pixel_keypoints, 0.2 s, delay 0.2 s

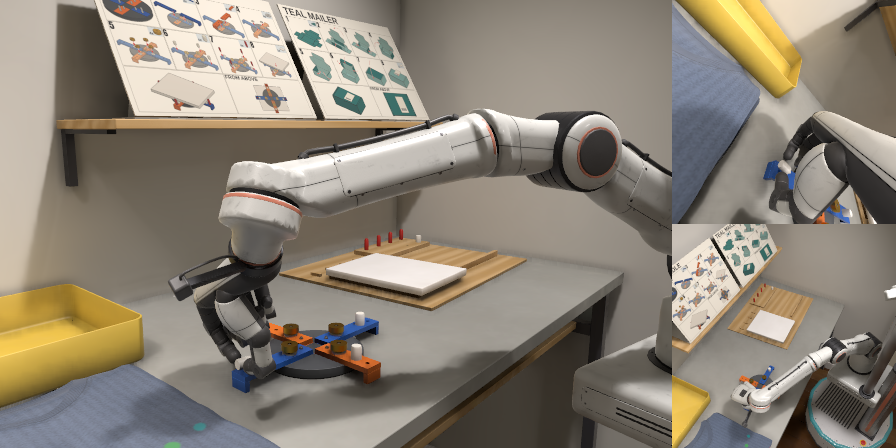R -126 203 772, 21 92 33, -63 -13 76, 12, tips 24 43 154, 24 91 157, 9 62 105, -14 57 94, -30 55 84. Base. Camera 358, 0 -98 -18

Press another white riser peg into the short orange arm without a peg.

R388603500415718504406709497t500504501i500495500m500500500r500500500l500500500 B500500500
